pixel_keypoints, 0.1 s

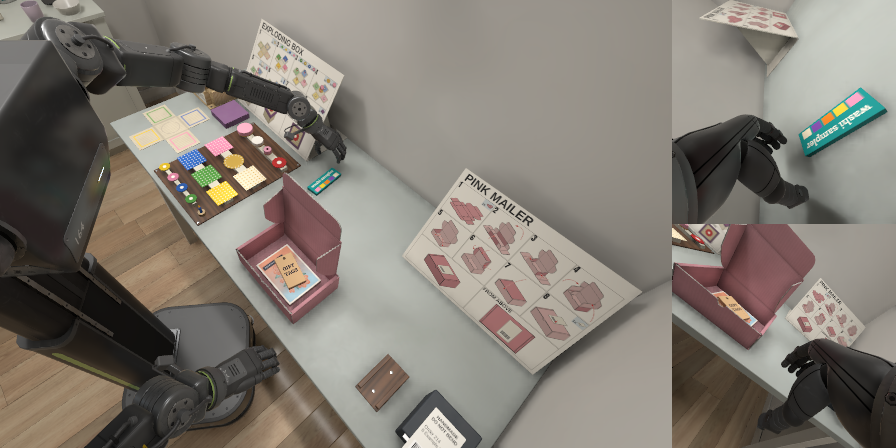R -167 285 681, 5 49 87, 78 -56 27, 64, tips 13 1 104, 17 77 105, 3 77 105, -11 78 102, -24 79 90. L -23 -222 1127, 4 39 92, -89 -40 21, 60, tips 13 -4 104, 18 -76 105, 4 -76 105, -10 -76 102, -23 -77 91. Base. Camera 858, 5 -57 -82

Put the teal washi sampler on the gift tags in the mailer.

R396700500396738499434692501t500500500i500500500m500500500r500499500l500500500 L490362500482392499502403501t500500500i500500500m500500500r500500500l500499500 B500500500
